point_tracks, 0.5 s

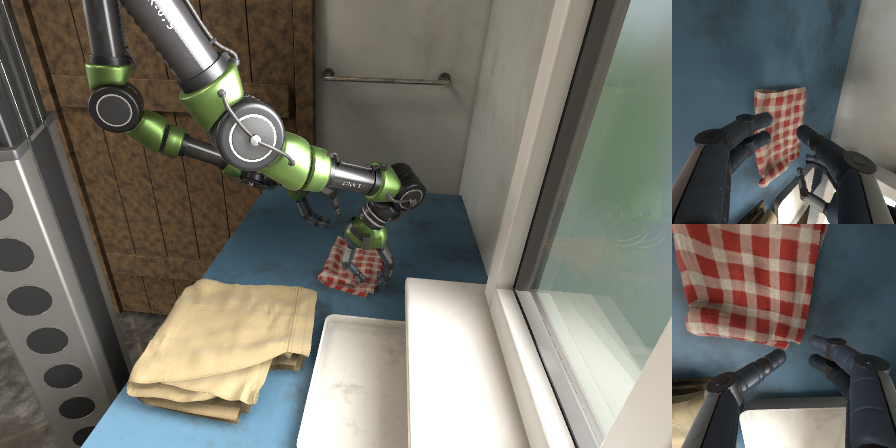R 66 121 920, 1 88 48, 100 1 -4, 24, tips 0 -6 142, 12 35 147, -12 35 147. L -16 -20 1084, 66 72 20, 70 -51 -50, 27, tips 0 23 146, 12 -21 147, -12 -21 147. Base. Camera 597, 2 -88 -48
0: (365.1, 230.6, 0.862)
1: (354.2, 276.3, 0.921)
2: (373.7, 276.6, 0.919)
3: (0.000, -0.006, 0.142)
4: (0.012, 0.035, 0.147)
5: (-0.012, 0.035, 0.147)
10: (298.6, 182.1, 1.061)
11: (335.2, 210.9, 1.072)
12: (323.0, 219.9, 1.096)
13: (0.000, 0.023, 0.146)
14: (0.012, -0.021, 0.147)
15: (-0.012, -0.021, 0.147)
base: (0.000, 0.000, 0.000)

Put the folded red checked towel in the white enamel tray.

0: (363.8, 229.6, 0.862)
1: (353.0, 275.5, 0.920)
2: (372.4, 275.3, 0.920)
3: (0.000, -0.007, 0.143)
5: (-0.012, 0.034, 0.147)
10: (298.5, 182.0, 1.060)
11: (335.1, 210.8, 1.072)
12: (322.9, 219.9, 1.096)
13: (0.000, 0.022, 0.145)
15: (-0.012, -0.022, 0.147)
